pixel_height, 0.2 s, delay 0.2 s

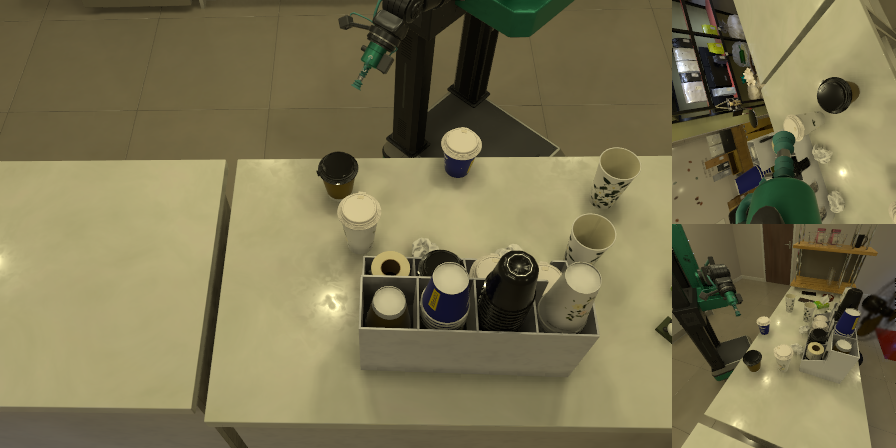R -8 1029 958, -52 61 -60, 14 76 64, 40. Camera 1337, -4 85 52, 100 5 0

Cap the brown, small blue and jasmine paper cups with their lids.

done
